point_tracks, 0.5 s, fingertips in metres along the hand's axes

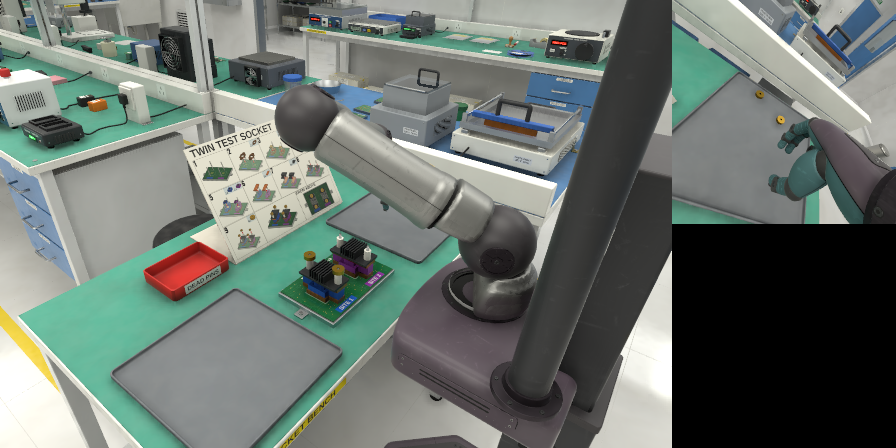R 152 -58 1196, -1 85 52, 70 -37 62, 41, tips 15 19 125, 24 75 125, 6 75 125, -10 41 66, -21 39 59. Base. Camera 680, 1 -85 -53
0: (395.8, 159.4, 1.133)
1: (384.8, 205.0, 1.177)
2: (398.9, 197.3, 1.215)
3 thumb: (0.015, 0.019, 0.125)
4 index: (0.024, 0.075, 0.125)
5 middle: (0.006, 0.075, 0.125)
6 ring: (-0.010, 0.041, 0.066)
7 little: (-0.021, 0.039, 0.059)
base: (0.000, 0.000, 0.000)

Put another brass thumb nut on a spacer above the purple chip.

0: (420.1, 159.6, 1.230)
1: (409.8, 202.1, 1.273)
2: (420.7, 194.3, 1.313)
3 thumb: (0.016, 0.019, 0.125)
4 index: (0.024, 0.074, 0.125)
7 little: (-0.021, 0.039, 0.058)
